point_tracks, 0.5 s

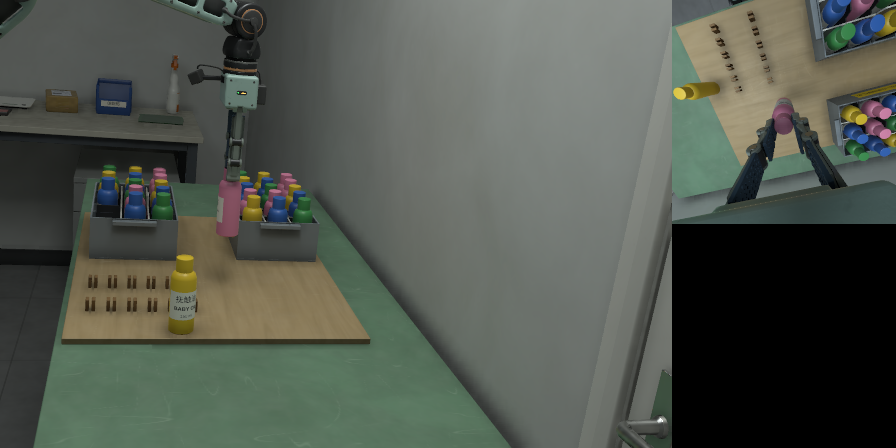R -201 -109 1577, -11 95 28, -23 -30 93, 28. Base. Camera 609, 11 -95 -28
0: (236.3, 105.1, 1.543)
1: (232.8, 169.6, 1.555)
2: (230.0, 163.8, 1.599)
base: (0.000, 0.000, 0.000)

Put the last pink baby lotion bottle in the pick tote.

0: (188.7, 74.0, 1.585)
1: (185.0, 135.7, 1.608)
2: (184.3, 133.6, 1.628)
